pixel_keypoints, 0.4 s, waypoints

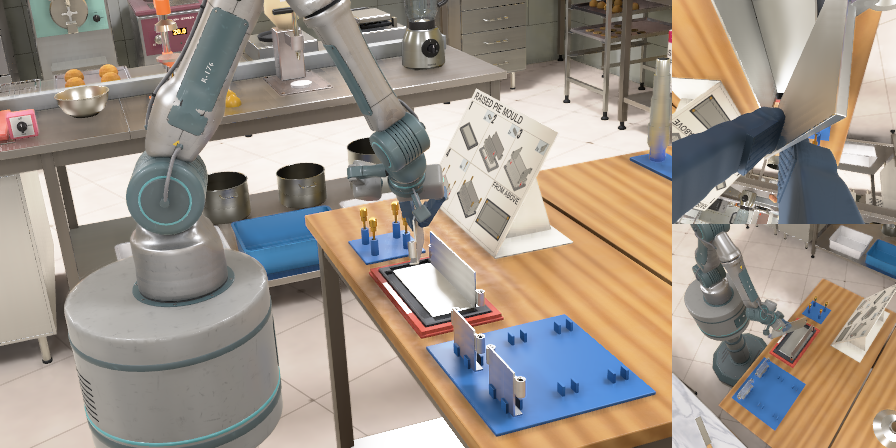R 150 -6 1669, 19 51 84, -98 9 16, 2. Camera 830, -8 -92 -39

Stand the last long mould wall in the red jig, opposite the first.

R586507517577541524568542520
